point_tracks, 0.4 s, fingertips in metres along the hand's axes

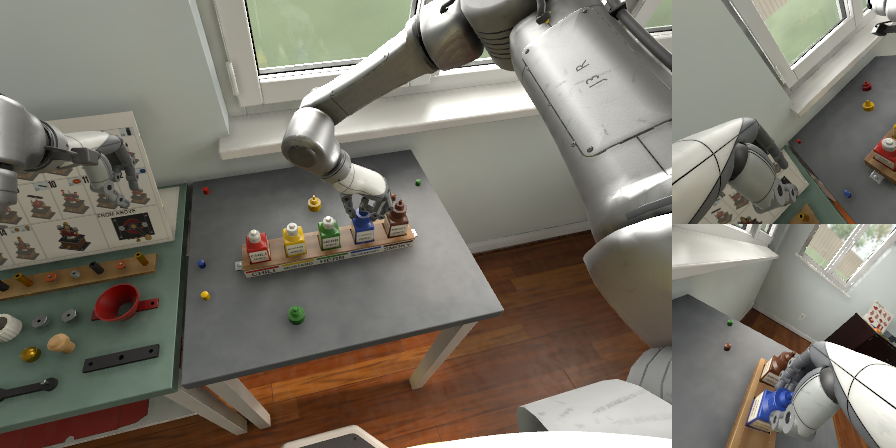R 62 -25 720, 0 62 78, 100 -1 0, 27, tips 15 27 134, 25 69 135, 6 71 135, -11 47 60. L -358 -55 567, 0 63 78, 2 78 -63, 13, tips 15 -30 134, 16 -71 135, 7 -47 80, -11 -44 71. Base. Head -13 51. Camera 658, 0 -63 -78
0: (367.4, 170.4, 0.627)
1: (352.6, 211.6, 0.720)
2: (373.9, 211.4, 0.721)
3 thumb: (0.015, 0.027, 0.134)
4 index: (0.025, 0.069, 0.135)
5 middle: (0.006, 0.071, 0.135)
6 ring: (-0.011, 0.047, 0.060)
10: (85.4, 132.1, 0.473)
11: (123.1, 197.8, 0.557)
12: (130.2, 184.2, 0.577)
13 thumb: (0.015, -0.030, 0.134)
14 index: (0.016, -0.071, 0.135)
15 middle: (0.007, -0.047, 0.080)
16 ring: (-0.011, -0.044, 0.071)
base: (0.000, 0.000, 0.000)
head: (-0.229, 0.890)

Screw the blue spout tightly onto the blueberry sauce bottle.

0: (368.1, 171.4, 0.627)
1: (359.1, 207.7, 0.729)
2: (368.1, 216.8, 0.713)
3 thumb: (0.015, 0.048, 0.128)
4 index: (0.024, 0.059, 0.132)
5 middle: (0.006, 0.061, 0.131)
10: (85.7, 132.1, 0.473)
11: (123.4, 197.9, 0.557)
12: (130.5, 184.2, 0.577)
14 index: (0.017, -0.070, 0.136)
16 ring: (-0.011, -0.044, 0.070)
